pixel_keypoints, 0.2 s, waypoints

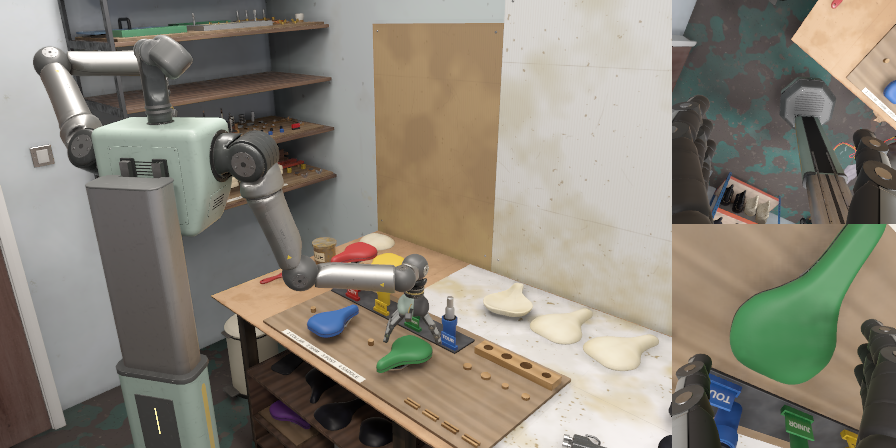R 230 340 1743, 1 93 37, -98 -7 21, 126, tips 0 -78 144, 23 76 146, 0 76 146, -23 76 145. L -571 -244 1957, 5 93 36, 96 6 -29, 126, tips 0 76 145, 23 -74 147, 0 -74 147, -23 -74 147. Base. Camera 1059, -5 -93 -36

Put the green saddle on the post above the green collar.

R576626506598681506551673506t500500500i500500500m500500500r500501501 L326339500 B500500500
